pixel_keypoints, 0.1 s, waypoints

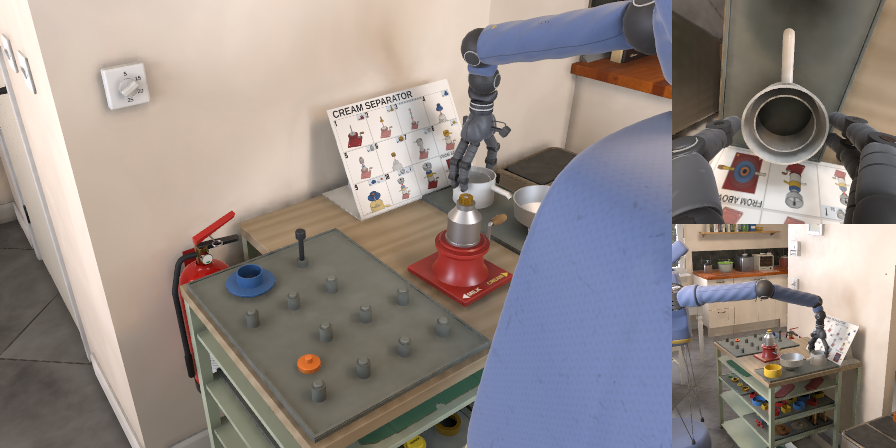R 376 -135 1711, 3 86 51, -72 37 -58, 113, tips 0 -68 177, 15 68 178, -15 68 178. Base. Camera 849, -3 -86 -51

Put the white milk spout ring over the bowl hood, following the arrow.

R640364500650414499622437502t500502500i500498500m500498500 B500500500
